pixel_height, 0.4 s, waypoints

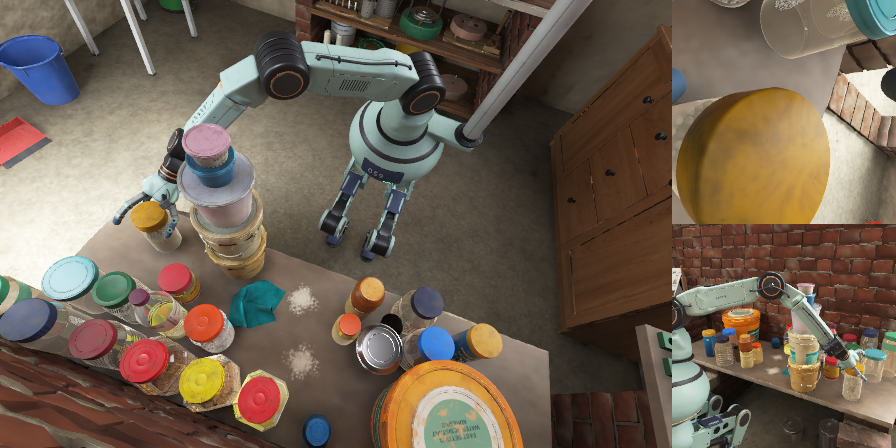R -441 812 447, -52 66 -54, -86 -39 34, 128, tips 0 -72 146, 62 36 147, -62 36 146. Base. Camera 977, 11 86 50, 99 -13 0

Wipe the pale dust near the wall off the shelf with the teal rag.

R149203211500500500499t500501500i500500500m500500500 B500500500
